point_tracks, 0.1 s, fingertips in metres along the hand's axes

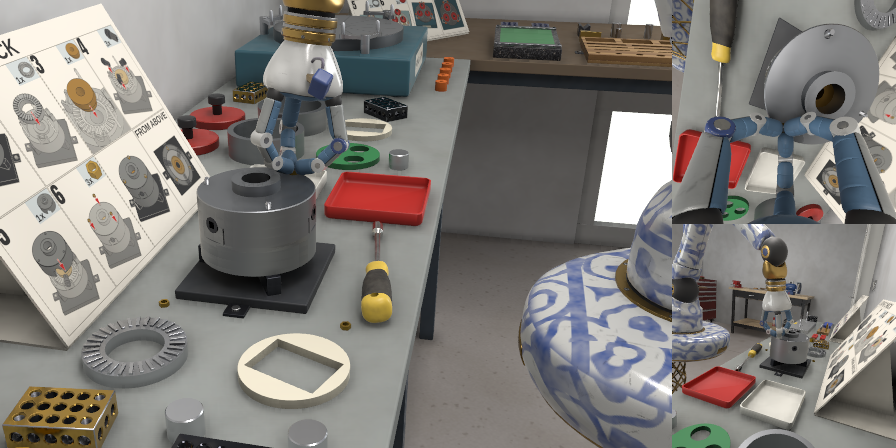R -51 -61 869, -13 95 30, -95 -21 24, 4, tips 0 -11 133, 9 4 133, -8 7 132. Base. Camera 426, 0 -91 -42
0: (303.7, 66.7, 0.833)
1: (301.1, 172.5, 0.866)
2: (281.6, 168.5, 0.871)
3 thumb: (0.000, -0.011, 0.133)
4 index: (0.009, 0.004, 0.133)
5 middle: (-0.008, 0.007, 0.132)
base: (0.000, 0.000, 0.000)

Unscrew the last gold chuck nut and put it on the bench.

0: (304.0, 67.8, 0.837)
1: (300.3, 171.7, 0.875)
2: (283.5, 170.4, 0.871)
3 thumb: (0.000, -0.002, 0.128)
4 index: (-0.002, -0.001, 0.126)
5 middle: (-0.002, 0.001, 0.127)
